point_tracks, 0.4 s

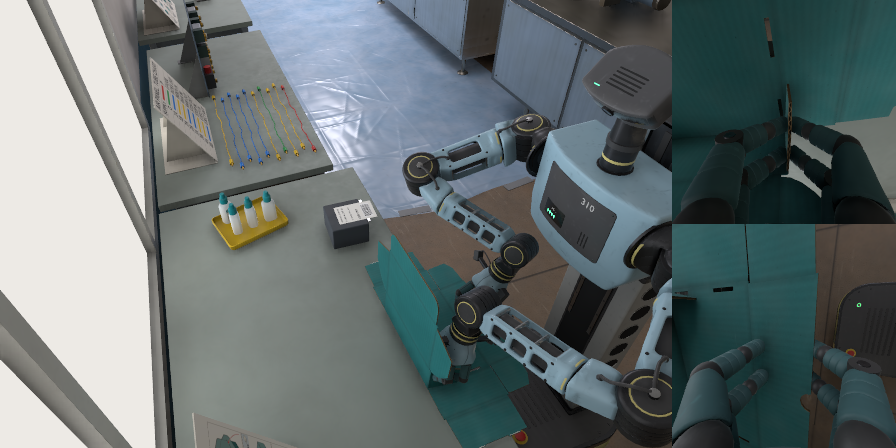R 344 213 1250, -34 69 64, 89 2 45, 40, tips 19 -27 130, 19 29 130, -19 27 130, -19 -26 130. L 235 325 1073, -17 76 63, 21 65 -73, 0, tips 18 11 127, 19 -2 126, -19 -2 126, -19 10 129. Base. Camera 1820, -6 -73 -68
0: (494.6, 276.9, 1.173)
1: (460.1, 306.7, 1.236)
2: (478.0, 305.3, 1.263)
3: (0.019, -0.027, 0.130)
4: (0.019, 0.029, 0.130)
5: (-0.019, 0.027, 0.130)
6: (-0.019, -0.026, 0.130)
10: (459.7, 337.5, 0.998)
11: (443.3, 374.7, 1.066)
12: (439.9, 366.7, 1.080)
13: (0.018, 0.011, 0.127)
14: (0.019, -0.002, 0.126)
15: (-0.019, -0.002, 0.126)
16: (-0.019, 0.010, 0.129)
base: (0.000, 0.000, 0.000)

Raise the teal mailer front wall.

0: (481.2, 270.5, 1.133)
1: (453.3, 305.7, 1.201)
2: (477.9, 300.6, 1.223)
3: (0.019, -0.033, 0.131)
4: (0.019, 0.034, 0.131)
5: (-0.019, 0.035, 0.132)
6: (-0.019, -0.033, 0.131)
10: (459.1, 339.3, 1.001)
11: (442.8, 376.1, 1.070)
12: (439.5, 368.1, 1.084)
13: (0.018, -0.011, 0.115)
14: (0.019, 0.028, 0.102)
15: (-0.019, 0.026, 0.101)
16: (-0.019, -0.027, 0.098)
